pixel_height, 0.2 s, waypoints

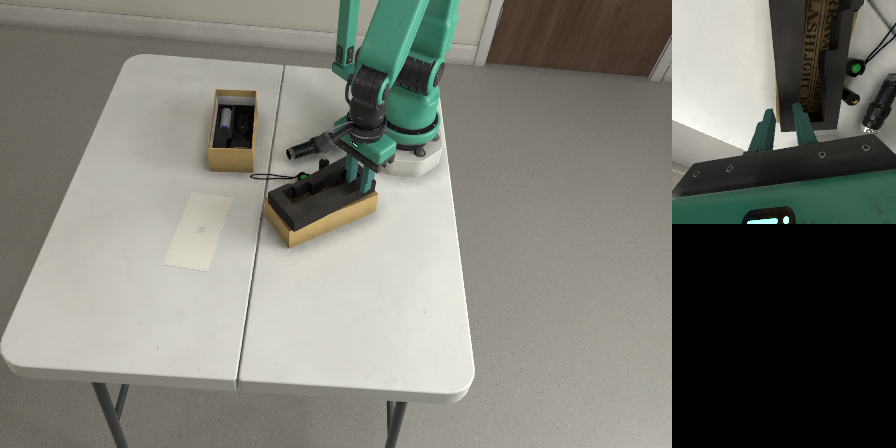R 103 821 835, 1 100 2, -72 -1 69, 26. Camera 920, 6 75 66, 100 -7 0

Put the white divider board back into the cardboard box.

R358179100500500500500
